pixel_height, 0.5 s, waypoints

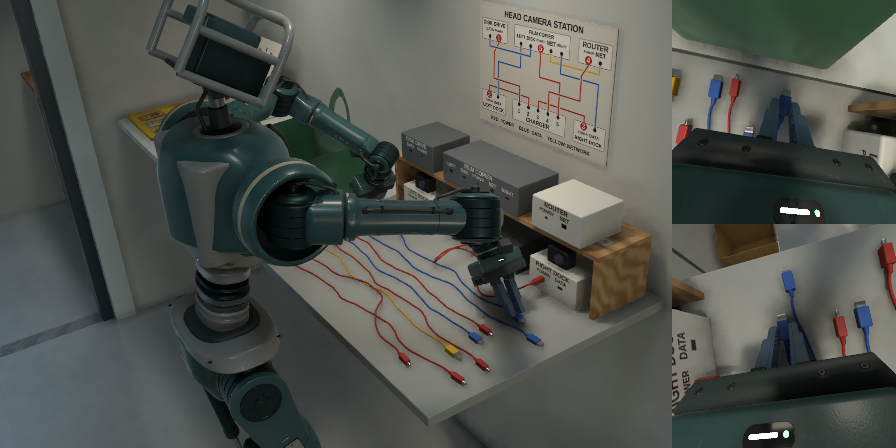R 295 906 1283, 29 82 -50, -86 0 -51, 15. L 1 880 1790, -27 82 51, 88 0 47, 15. Base. Camera 933, -4 46 88, 100 9 0

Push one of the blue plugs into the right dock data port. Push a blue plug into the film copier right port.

R504296059500461500485 L364175161500539500485 B500500500
